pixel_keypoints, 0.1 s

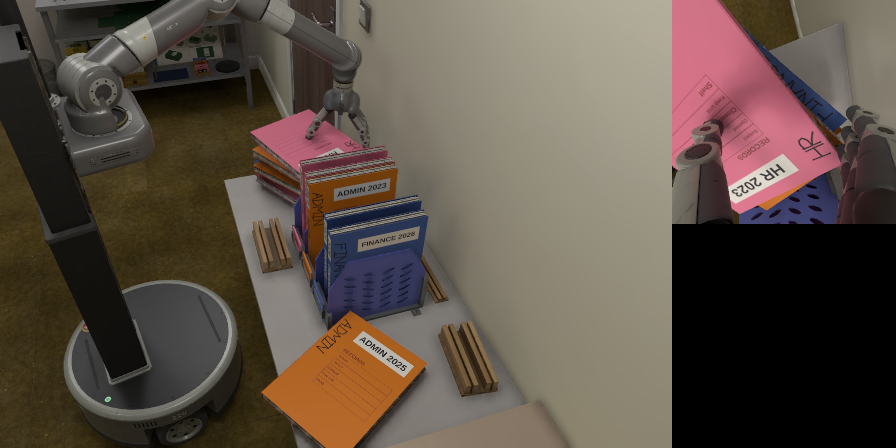R 8 -281 1803, -7 74 67, 100 10 0, 152, tips 0 -95 175, 30 91 178, 0 91 178, -30 91 178. Base. Camera 1181, 1 -74 -67

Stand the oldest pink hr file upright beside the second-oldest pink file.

R501329490475370498524386483t500505503i500500500m500499500r500498500 B500500500
